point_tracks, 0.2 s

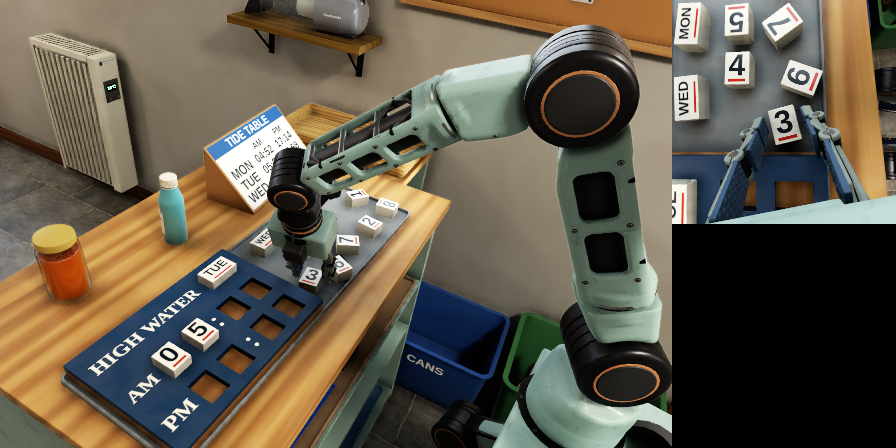R -44 87 885, 4 52 85, 94 26 -20, 47. Base. Camera 638, 9 -81 -58
0: (304.7, 238.0, 0.782)
1: (294.1, 265.0, 0.892)
2: (328.1, 275.1, 0.878)
base: (0.000, 0.000, 0.000)

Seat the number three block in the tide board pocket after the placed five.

0: (304.7, 239.4, 0.784)
1: (298.2, 267.5, 0.892)
2: (323.6, 275.1, 0.882)
